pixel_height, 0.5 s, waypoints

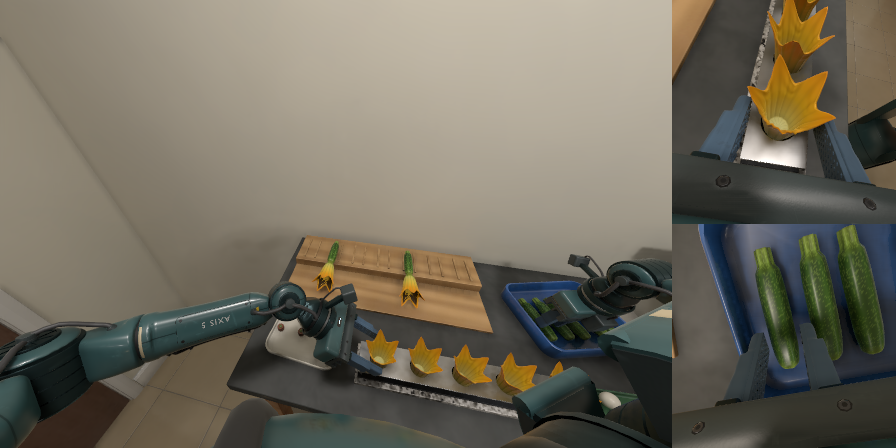R 502 498 282, -2 98 20, 100 1 5, 29. L 78 469 204, 80 58 -17, -20 -1 -98, 56. Base. Head -18 37. Camera 540, 0 60 80, 100 0 0

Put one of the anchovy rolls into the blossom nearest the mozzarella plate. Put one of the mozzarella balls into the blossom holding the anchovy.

R530306095495474497505 L331342102494487509467 B500500500
